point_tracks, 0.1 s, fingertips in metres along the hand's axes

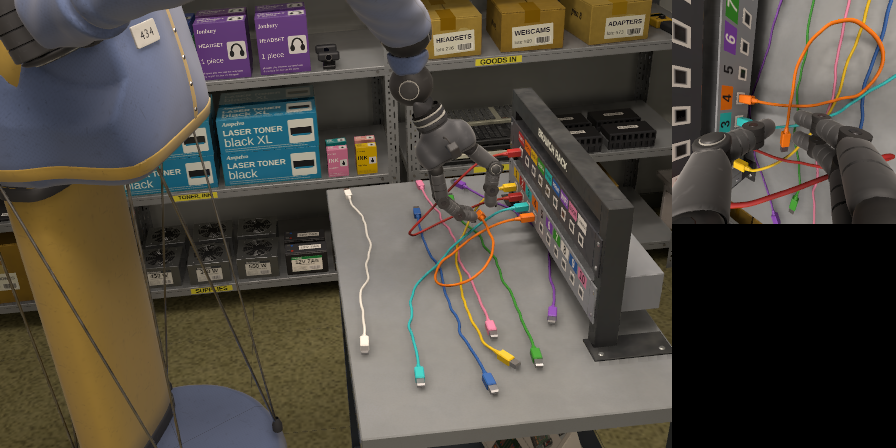R 266 -38 1482, 51 80 33, -86 50 11, 22, tips 0 -23 176, 15 22 178, -15 22 178. Base. Camera 802, -7 -87 -49
0: (447.5, 150.1, 1.442)
1: (486.9, 197.3, 1.479)
2: (467.1, 208.7, 1.484)
3 thumb: (0.000, -0.023, 0.176)
4 index: (0.015, 0.022, 0.178)
5 middle: (-0.015, 0.022, 0.178)
base: (0.000, 0.000, 0.000)

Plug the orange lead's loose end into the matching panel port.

0: (446.3, 149.3, 1.453)
1: (485.6, 195.9, 1.491)
2: (466.1, 207.3, 1.495)
3 thumb: (0.000, -0.023, 0.177)
